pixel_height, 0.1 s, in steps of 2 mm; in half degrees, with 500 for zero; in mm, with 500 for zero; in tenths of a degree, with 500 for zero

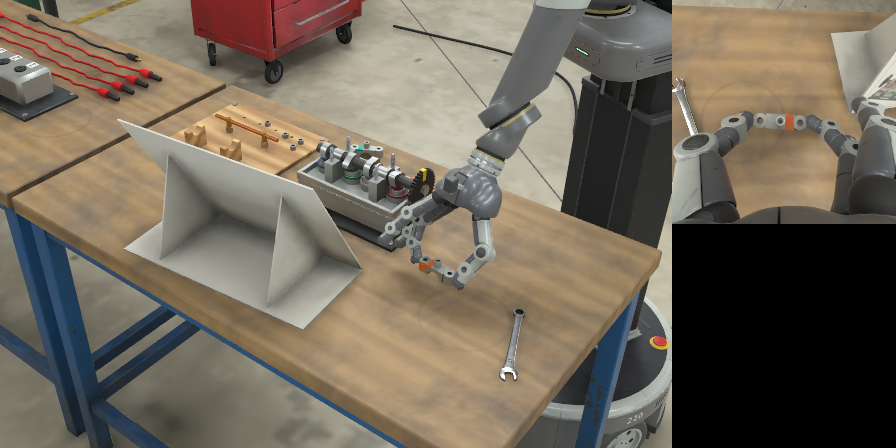R 164 925 1170, -43 81 -39, -72 -4 69, 69, tips 0 -52 176, 30 96 175, 0 39 178, -30 98 175. Base. Camera 1803, -1 58 81, 100 1 0

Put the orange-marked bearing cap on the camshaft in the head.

R436235464493503502485t500516498i500498501m500479495r500498501 B500500500
